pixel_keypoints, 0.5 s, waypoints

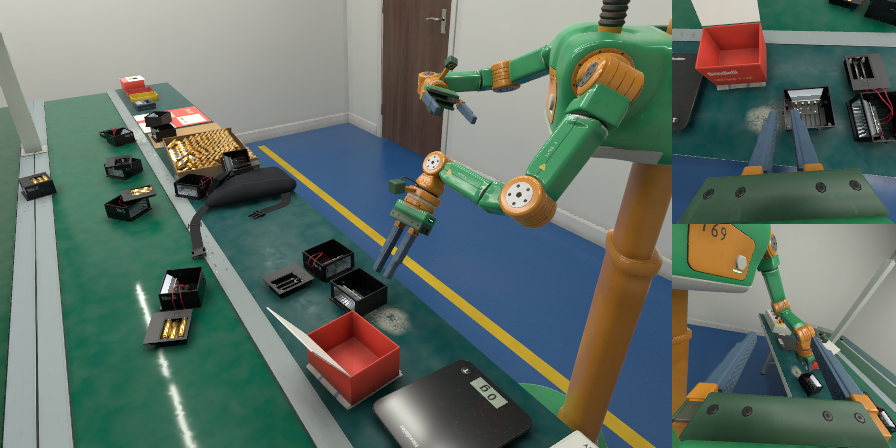R 269 -249 1096, 11 54 -83, -95 -19 -24, 80. L 95 90 961, -48 88 5, -62 -37 69, 19. Camera 640, -4 -87 -49

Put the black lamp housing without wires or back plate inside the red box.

R602309500636343500597327500 L569524515533594516547608516
